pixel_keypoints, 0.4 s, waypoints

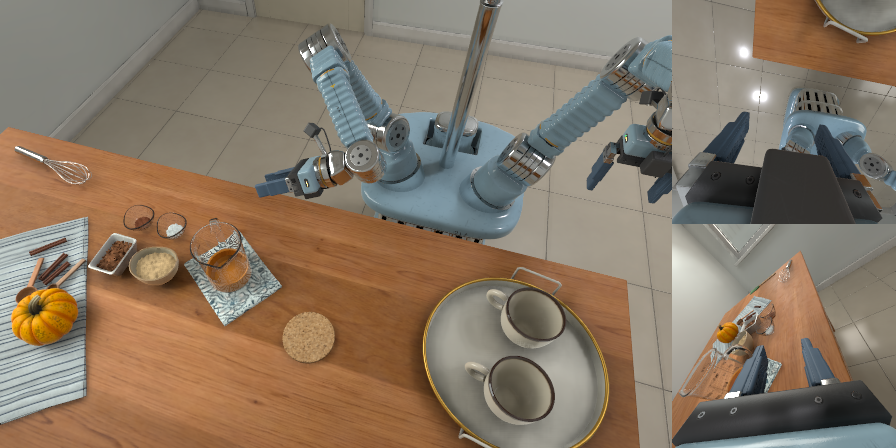R -148 -85 896, -93 17 31, 21 -46 86, 48. L 527 -68 761, 2 57 82, -95 -24 20, 94. Camera 774, -2 -58 -82

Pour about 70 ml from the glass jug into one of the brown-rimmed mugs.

R480441522425468504427452479 L824371500
